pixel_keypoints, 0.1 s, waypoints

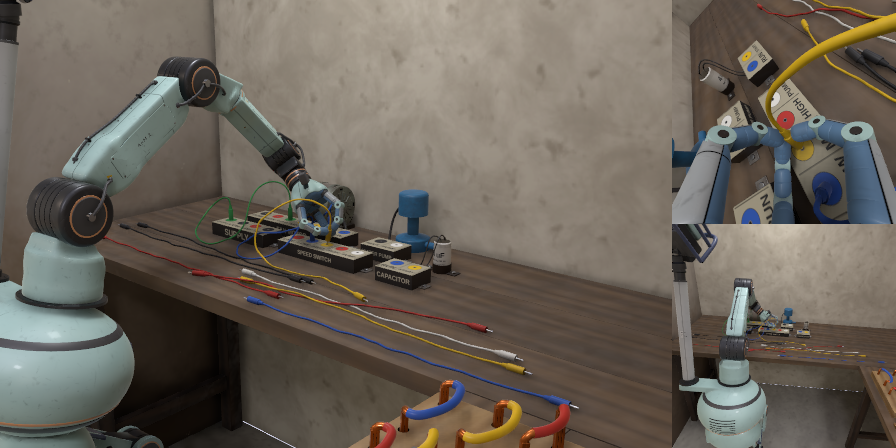R -7 21 1798, 50 75 -42, -70 64 32, 5, tips 0 -8 132, 17 7 132, -5 1 132. Base. Camera 560, -1 -96 -26

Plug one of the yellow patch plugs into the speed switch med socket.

R470455503498509503492516502t500508494i487495492m513494489 B500500500
